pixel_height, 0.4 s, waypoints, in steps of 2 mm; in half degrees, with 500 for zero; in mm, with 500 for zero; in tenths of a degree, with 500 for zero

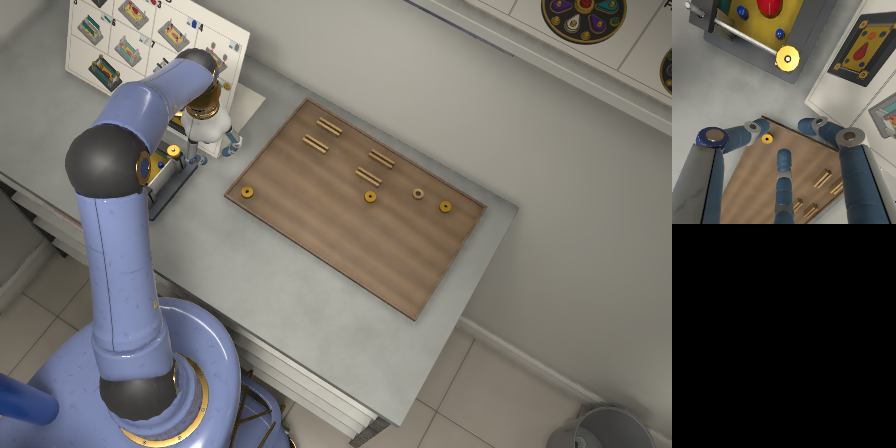R -166 1115 644, 0 100 0, 58 0 81, 38, tips 0 -27 146, 24 13 146, -23 14 146. Base. Camera 2079, 7 91 40, 100 -7 0

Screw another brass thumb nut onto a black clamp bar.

R258159475499427499499t500499500i501500500m500500500 B500500500
